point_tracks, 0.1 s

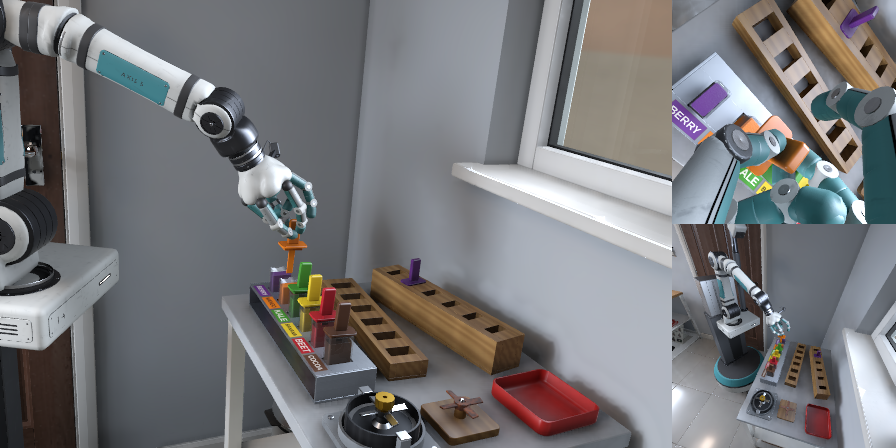R -80 6 1173, 46 76 46, 37 30 -88, 9, tips 0 -11 147, 43 -14 147, 7 10 147, -8 11 148, 20 7 93. Base. Camera 559, 8 -95 -30
0: (258.8, 174.6, 1.118)
1: (289.5, 223.6, 1.185)
2: (294.3, 228.4, 1.160)
3: (0.000, -0.011, 0.147)
4: (0.043, -0.014, 0.147)
5: (0.007, 0.010, 0.147)
6: (-0.008, 0.011, 0.148)
7: (0.020, 0.007, 0.093)
base: (0.000, 0.000, 0.000)

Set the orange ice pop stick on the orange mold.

0: (259.3, 174.7, 1.118)
1: (290.4, 224.9, 1.181)
2: (293.7, 228.2, 1.163)
3: (0.000, -0.005, 0.143)
4: (0.042, -0.014, 0.147)
5: (0.004, 0.005, 0.144)
6: (-0.005, 0.006, 0.145)
7: (0.020, 0.006, 0.094)
